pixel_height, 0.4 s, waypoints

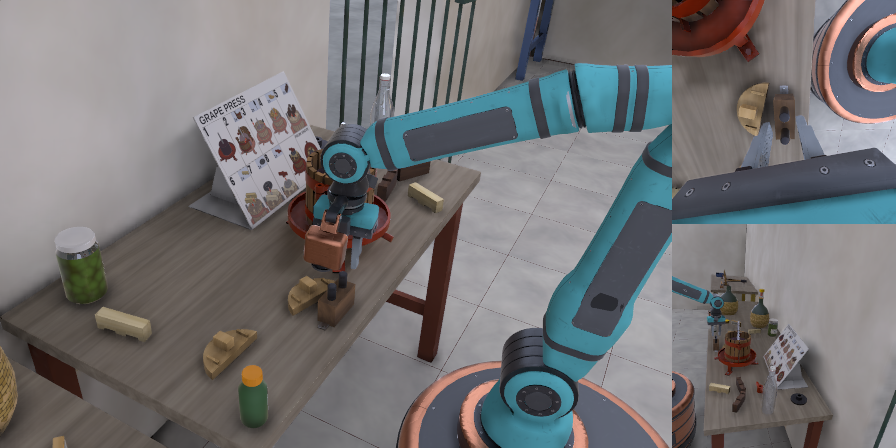R 42 719 976, 0 100 0, 95 0 -31, 34. Camera 837, 2 55 84, 100 -4 0

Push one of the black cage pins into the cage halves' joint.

R342273081500500500500
